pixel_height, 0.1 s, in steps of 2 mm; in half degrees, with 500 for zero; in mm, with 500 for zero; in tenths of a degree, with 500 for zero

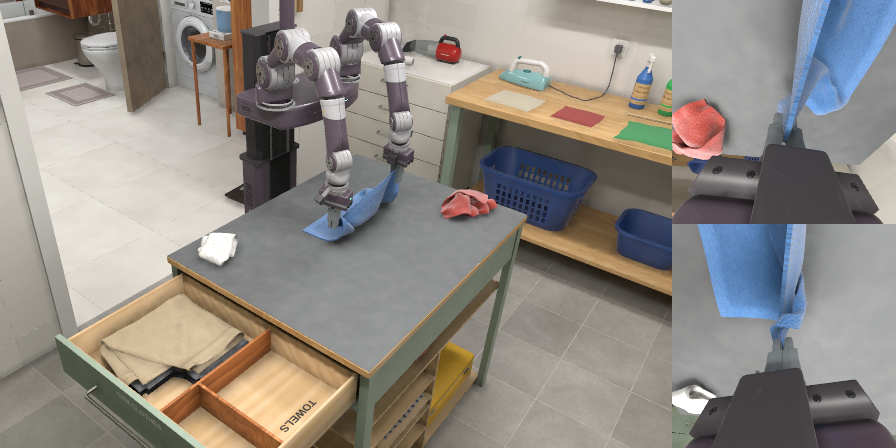R 33 979 1592, -4 100 6, 92 6 -40, 3. L 251 946 1857, 5 99 15, -79 -6 61, 7. Base. Camera 1911, 2 52 85, 100 -4 0

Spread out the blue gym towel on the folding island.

R335227461499502500497 L399181476498501499493
